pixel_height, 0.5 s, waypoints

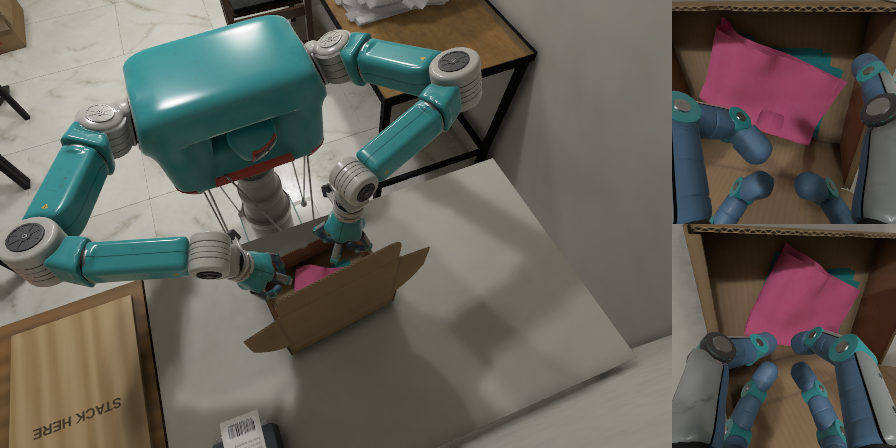R -149 809 311, 39 91 13, 89 -34 -29, 20, tips 0 -17 123, 16 0 123, 0 17 123, -16 0 123. L -17 812 383, -13 97 -18, 29 21 93, 72, tips 0 66 126, 19 0 91, 0 -19 91, -20 0 91. Base. Camera 944, -3 88 48, 100 3 0

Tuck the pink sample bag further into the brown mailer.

R282278123502499501501t500500500i500500500m500500500r500500500 L339253124500500500506t500506497i500500500m500501500r500500500 B500500500
